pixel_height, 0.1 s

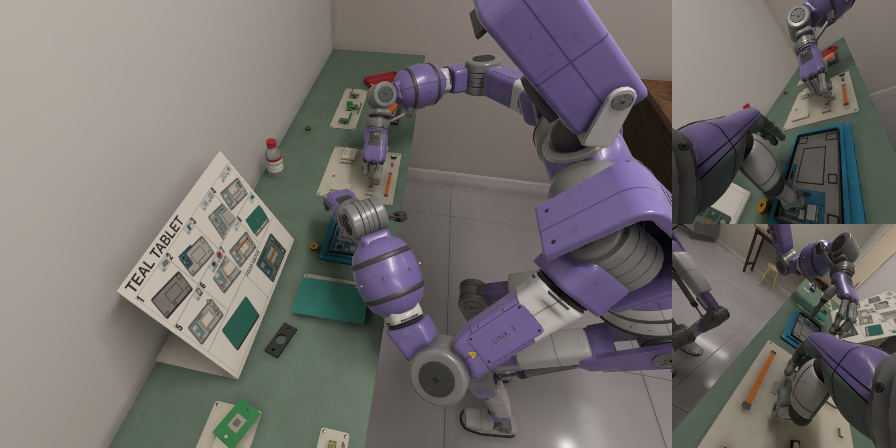R 102 696 849, 0 100 -3, -22 -3 -98, 10, tips 17 29 107, 18 65 108, 6 44 74, -10 40 66. L 6 657 640, -8 97 25, 32 26 -91, 83, tips 15 2 125, 21 -95 126, 4 -96 125, -12 -96 122. Base. Camera 714, -2 72 69, 100 2 0

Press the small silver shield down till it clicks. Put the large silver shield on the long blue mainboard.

R376180007500500500505t500496500i500503499m500500500r500500500 L344224045500500500501t500499500m500500500r500500500
